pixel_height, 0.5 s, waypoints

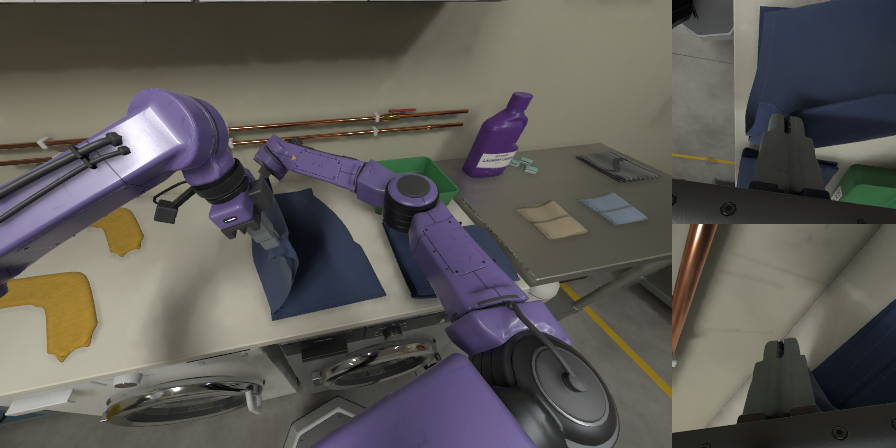R -225 405 653, -40 61 69, 72 67 -17, 4. L -119 311 263, 27 96 5, -18 0 98, 3. Base. Head -26 46. Camera 534, 0 72 70, 100 0 0

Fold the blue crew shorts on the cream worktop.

R276171111495512510498 L310247183500500495497 B500500500
